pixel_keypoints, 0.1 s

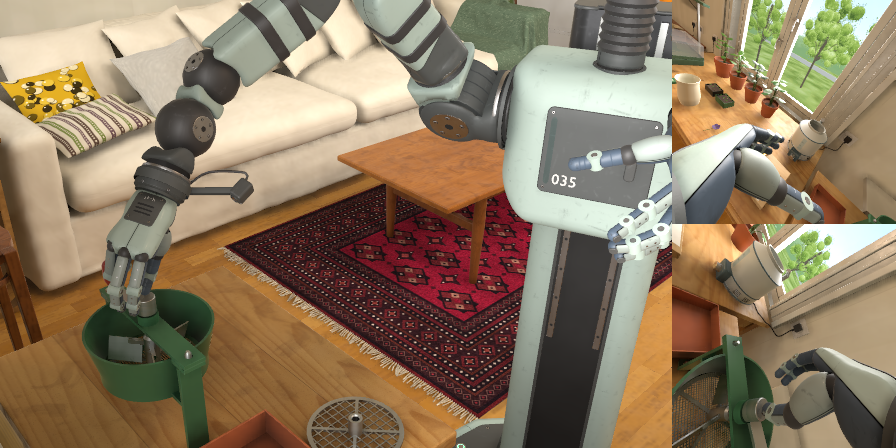R -227 82 826, -23 89 39, -23 34 -91, 32, tips 10 17 104, 20 62 105, 5 63 105, -8 34 55. L 236 -23 648, -92 34 18, -11 -69 72, 81, tips 13 10 103, 18 -89 104, 3 -89 105, -11 -90 102. Base. Camera 668, 0 -88 -47

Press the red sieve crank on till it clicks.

R311470502310595503286628498t507497501i500500500m500500500r500500500 L876393497736412497778524497 B500500500
